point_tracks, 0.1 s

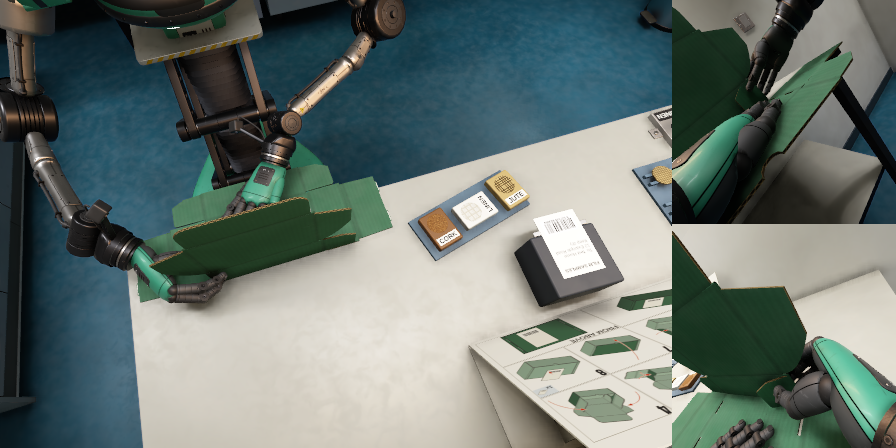R -211 82 692, 88 -9 47, 30 87 -40, 7, tips 15 39 122, 21 61 125, 4 61 125, -13 60 122, -27 59 109. L -175 -2 847, -12 76 64, 29 -59 76, 28, tips 51 -105 74, 27 -143 97, 5 -153 102, -17 -145 97, -40 -125 83. Base. Camera 1565, -2 -40 -92
0: (141.1, 279.7, 0.636)
1: (214.9, 262.2, 0.697)
2: (217.6, 276.0, 0.687)
3: (0.015, 0.039, 0.122)
4: (0.021, 0.061, 0.125)
5: (0.004, 0.061, 0.125)
6: (-0.013, 0.060, 0.122)
7: (-0.027, 0.059, 0.109)
10: (254.1, 176.0, 0.771)
11: (259.6, 215.9, 0.866)
12: (249.5, 228.9, 0.829)
13: (0.051, -0.105, 0.074)
14: (0.027, -0.143, 0.097)
15: (0.005, -0.153, 0.102)
16: (-0.017, -0.145, 0.097)
17: (-0.040, -0.125, 0.083)
base: (0.000, 0.000, 0.000)

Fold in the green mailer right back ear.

0: (135.3, 282.3, 0.634)
1: (209.8, 264.6, 0.696)
2: (212.3, 277.8, 0.686)
3: (0.015, 0.039, 0.121)
4: (0.021, 0.061, 0.124)
5: (0.004, 0.061, 0.124)
6: (-0.013, 0.061, 0.121)
7: (-0.027, 0.061, 0.109)
10: (255.0, 179.6, 0.778)
11: (260.1, 219.1, 0.871)
12: (253.3, 228.5, 0.847)
13: (0.049, -0.105, 0.076)
14: (0.028, -0.138, 0.103)
15: (0.006, -0.147, 0.108)
16: (-0.016, -0.142, 0.101)
17: (-0.040, -0.125, 0.082)
